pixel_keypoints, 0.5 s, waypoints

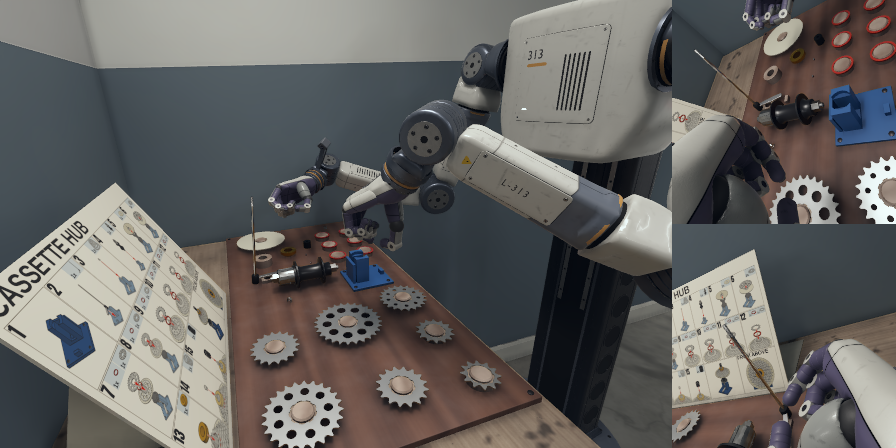R -106 -26 828, 12 72 -69, -98 -1 -18, 6, tips 17 31 105, 18 61 107, 6 43 73, -10 40 65, -21 39 59. L 67 41 589, 5 94 34, 73 20 -65, 7, tips 17 -31 105, 18 -61 106, 6 -43 74, -10 -40 65, -22 -39 59. Base. Camera 1210, -5 -94 -34

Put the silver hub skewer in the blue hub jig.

R426467450426493404411492407t500498501i500503501m500500501r500500501l500500501 L540431541546535533535526544t500501501i499497501m500500501r501500500l500500501 B500500500
